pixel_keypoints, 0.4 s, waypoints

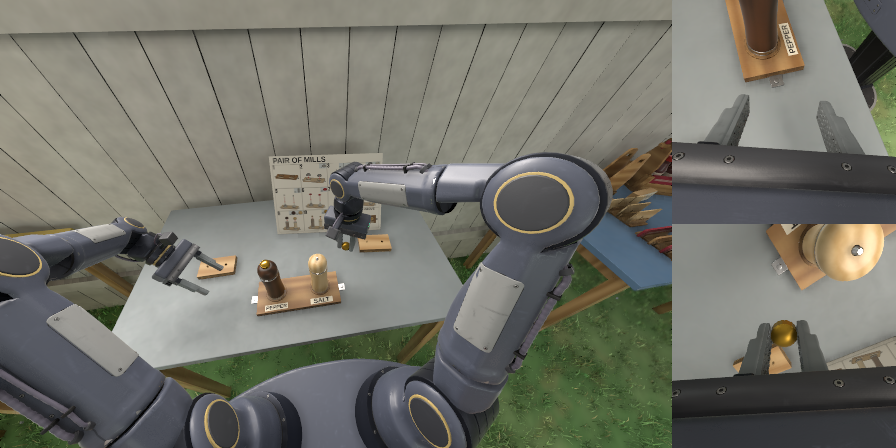R 28 60 643, -1 68 74, -94 -25 22, 24. L -352 155 632, 70 57 43, -17 72 -67, 67. Base. Camera 697, 0 -68 -73

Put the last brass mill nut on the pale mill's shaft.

R488486408493534427486533413 L332548500367601501383561500 B500500500
